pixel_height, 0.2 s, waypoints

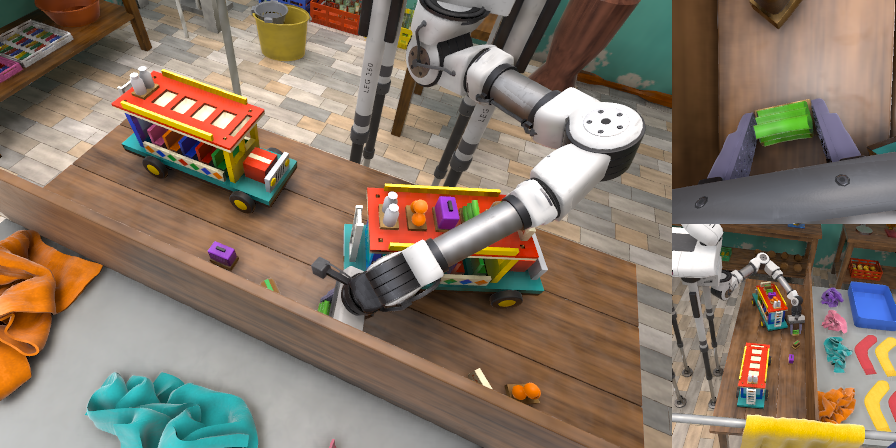R 22 699 266, -43 90 8, 19 0 98, 50. Base. Camera 721, 5 82 57, 100 -6 0

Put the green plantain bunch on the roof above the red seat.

R323314022500500500490
